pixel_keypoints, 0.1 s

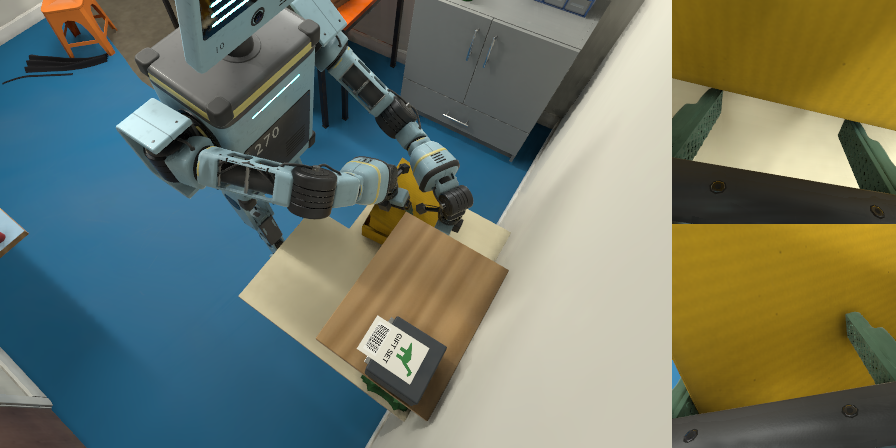R 189 -45 1224, 30 43 85, 84 31 -45, 96. L 337 36 1232, 3 48 88, 47 -78 41, 96. Base. Camera 1936, -3 -46 -89

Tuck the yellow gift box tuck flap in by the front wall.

R548450505539470503568485512 L611487500 B500500500
